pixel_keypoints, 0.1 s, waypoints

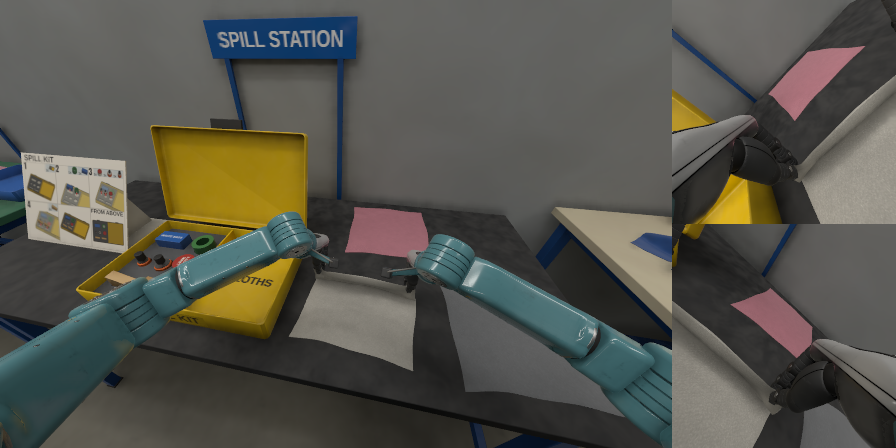R 184 153 561, 0 80 60, 25 -58 77, 0, tips 16 38 125, 22 50 126, 5 49 126. L -44 117 607, 0 79 61, -25 59 -77, 0, tips 15 -40 125, 22 -51 126, 3 -49 125. Base. Camera 529, 0 -80 -60

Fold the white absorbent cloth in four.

R583544455572602462572593463t504536482i497476488m500488494 L478516463479573466481565467t504464481i496524488m502510494 B500500500
